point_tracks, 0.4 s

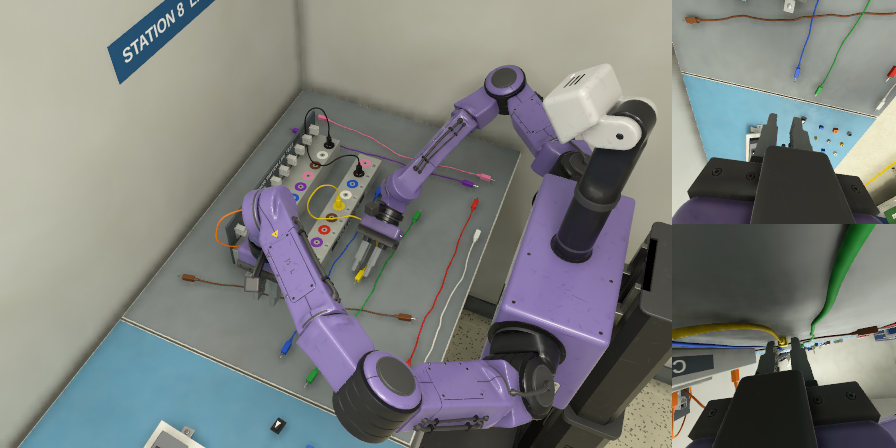R 61 105 1389, -43 90 -1, 85 40 -34, 21. L -125 127 1094, -11 70 71, 91 35 -20, 21. Base. Camera 1149, 0 -65 -76
0: (383.7, 221.6, 1.390)
1: (353.6, 264.7, 1.396)
2: (368.9, 272.3, 1.382)
10: (268.1, 248.9, 1.009)
11: (276.1, 297.0, 1.090)
12: (256.2, 288.6, 1.098)
base: (0.000, 0.000, 0.000)

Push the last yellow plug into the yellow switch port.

0: (383.5, 223.0, 1.392)
1: (353.6, 266.1, 1.398)
2: (368.8, 273.7, 1.384)
10: (268.2, 249.0, 1.009)
11: (276.2, 297.1, 1.090)
12: (256.3, 288.7, 1.098)
